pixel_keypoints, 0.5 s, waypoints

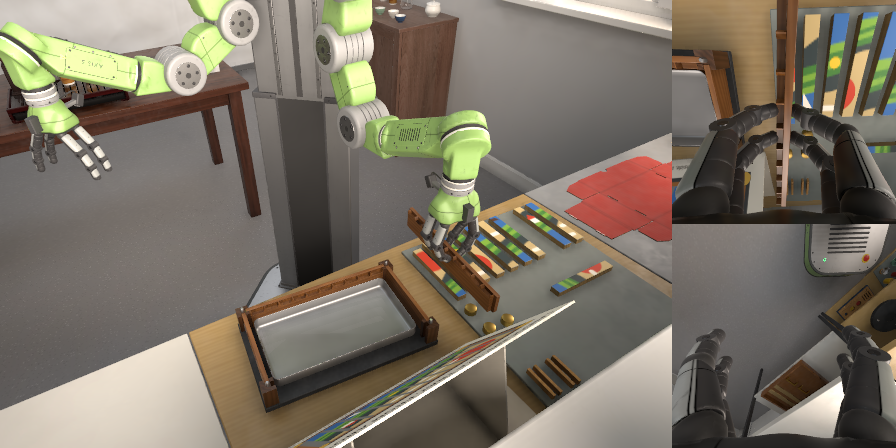R -581 -128 989, 3 79 61, 96 15 -24, 126, tips 18 -74 147, 18 74 147, -18 74 147, -18 -74 147. L 229 52 913, 4 79 61, 92 -27 29, 10, tips 18 13 145, 18 -14 145, -18 -14 145, -18 13 146. Base. Camera 721, -3 -79 -61

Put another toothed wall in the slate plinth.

R216337500 L577499415577575414567573429t500485493i500522490m500522490r500478490 B500500500
